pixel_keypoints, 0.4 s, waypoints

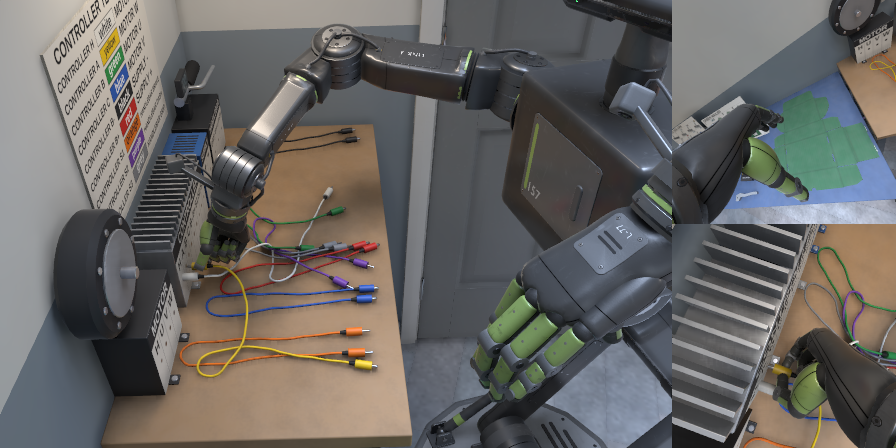R -234 83 1073, -37 92 11, 3 -10 99, 2, tips 18 34 106, 19 57 108, 7 46 62, -10 43 55, -22 42 50. L 177 102 510, 2 78 63, 96 -18 19, 96, tips 15 12 123, 21 -106 124, 4 -106 125, -13 -107 122, -28 -104 102. Base. Camera 1634, -2 -78 -63

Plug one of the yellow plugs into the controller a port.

R388475499362571502365568498t501509496i502491494m500500500r500501501l500500500 L743516500t500500500 B500500500
